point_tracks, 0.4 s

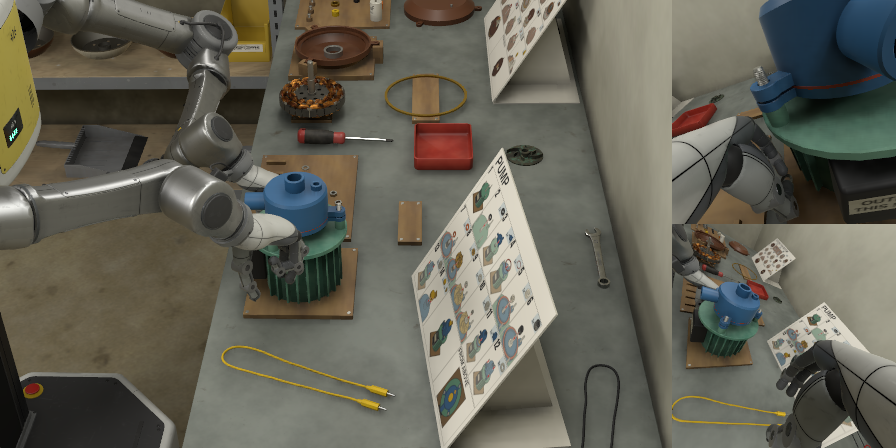R -97 84 1614, 5 81 59, 75 -42 52, 44, tips 14 21 134, 25 80 135, 6 81 135, -11 43 71. L -97 27 2029, 10 93 36, -98 16 -14, 0, tips 18 -39 122, 19 -64 124, 7 -48 73, -11 -44 65. Base. Camera 1246, -4 -81 -59
0: (261.4, 213.6, 1.544)
1: (251.4, 290.1, 1.598)
2: (285.2, 270.6, 1.631)
3: (0.014, 0.021, 0.134)
4: (0.025, 0.080, 0.135)
5: (0.006, 0.081, 0.135)
6: (-0.011, 0.043, 0.071)
10: (274.5, 176.2, 1.985)
11: (276.7, 238.6, 2.027)
12: (287.5, 236.9, 2.030)
13: (0.018, -0.039, 0.122)
14: (0.019, -0.064, 0.124)
15: (0.007, -0.048, 0.073)
16: (-0.011, -0.044, 0.065)
base: (0.000, 0.000, 0.000)

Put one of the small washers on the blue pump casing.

0: (261.5, 213.7, 1.543)
1: (251.4, 290.3, 1.598)
2: (285.4, 270.7, 1.631)
10: (274.2, 174.4, 1.985)
11: (276.4, 236.8, 2.027)
12: (287.1, 235.1, 2.030)
13: (0.018, -0.042, 0.121)
14: (0.019, -0.060, 0.123)
